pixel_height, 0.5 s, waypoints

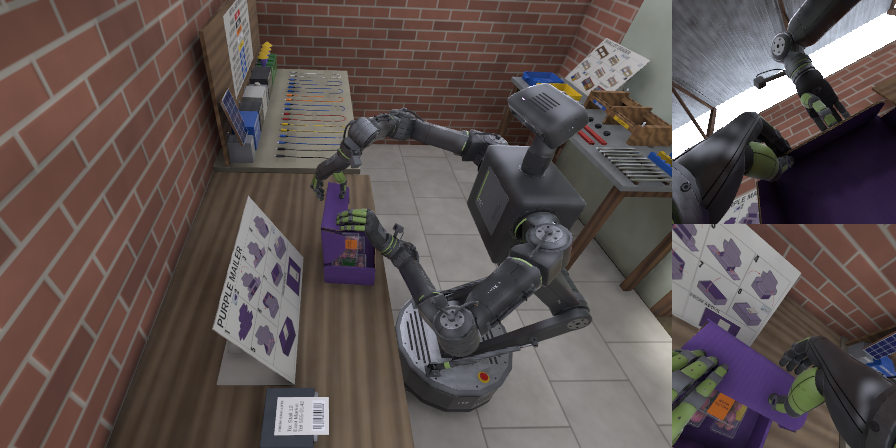R 12 675 848, 13 99 -2, -99 13 7, 45, tips 15 17 124, 21 76 125, 4 77 125, -12 77 122, -28 79 109. L 43 683 757, -98 2 20, 3 100 0, 0, tips 14 -38 124, 20 -50 125, 4 -51 124, -13 -50 122, -28 -49 109. Base. Camera 905, 3 68 73, 100 -4 0

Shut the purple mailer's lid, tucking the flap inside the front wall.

R331197222500500500500t500499500i500500500m500500500l500499500 L339218217501501499500t502483493i500510496m500502500r501505498l500502499 B500500500
